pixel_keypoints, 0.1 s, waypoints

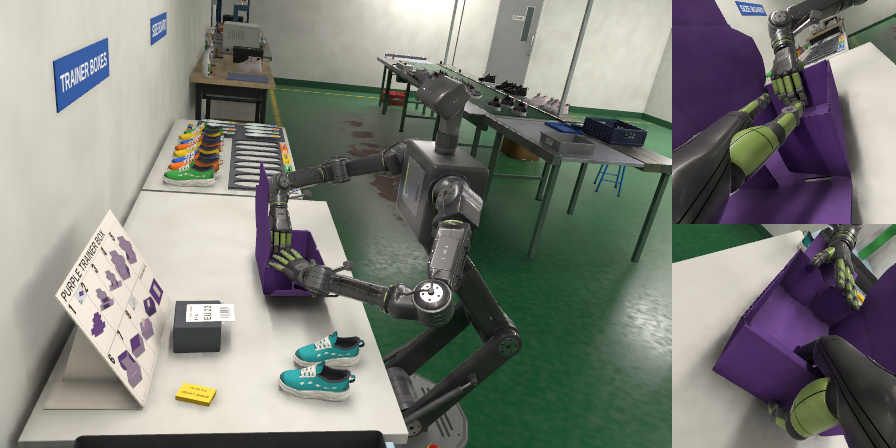R -176 86 1846, -10 94 33, 23 35 -91, 25, tips 16 32 122, 21 72 125, 4 73 124, -12 73 122, -27 70 109. L -104 175 1624, -14 60 79, 47 74 -48, 49, tips 69 -87 87, 34 -146 93, 6 -157 98, -23 -148 93, -49 -124 82. Base. Camera 839, 12 -91 -39

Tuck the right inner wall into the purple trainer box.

R449487500445535497447541504t502521493i500486497m500493498r500498499l500499500 L468558502470607500459575503t500502502i500500500m500500500r500500500l499503504 B501500500
